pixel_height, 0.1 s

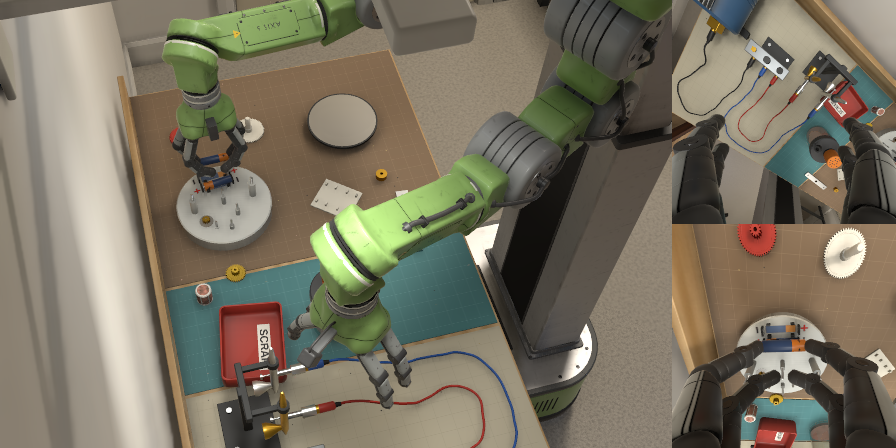R -190 1259 967, 5 99 -9, 94 -1 34, 44, tips 18 -29 147, 18 31 147, -18 12 142, -18 -12 142. L 28 1076 520, 0 100 0, -78 0 62, 126, tips 18 74 147, 18 -74 147, -18 -74 147, -18 74 147. Base. Camera 1347, 1 83 56, 100 -1 0

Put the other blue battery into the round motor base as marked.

R213168067499498502486t500513497i500481495m500500500r500500500 L348354271500500500500 B500500500
